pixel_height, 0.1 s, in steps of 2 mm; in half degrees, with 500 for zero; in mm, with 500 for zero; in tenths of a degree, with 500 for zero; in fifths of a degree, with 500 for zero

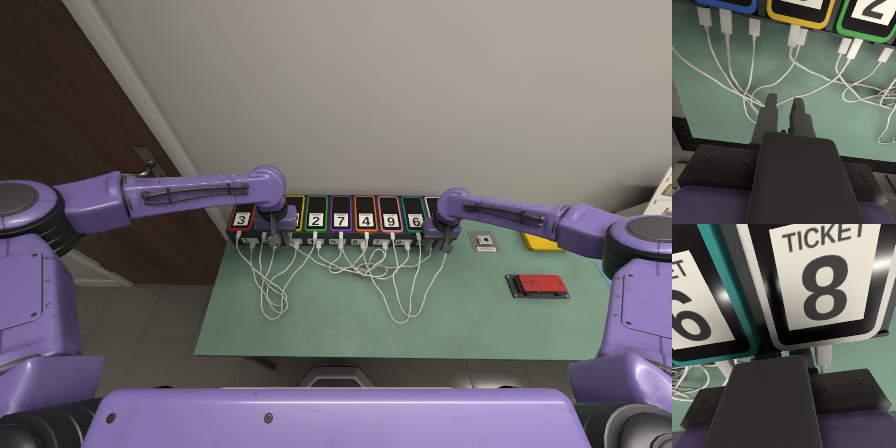R 304 704 408, 0 100 -2, 100 0 -2, 15. L -144 590 359, 0 100 -3, 100 0 -2, 18. Base. Head 0 55. Camera 1543, 0 82 57, 100 0 0

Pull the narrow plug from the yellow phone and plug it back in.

R429244420502500500485 L282239476500500500500
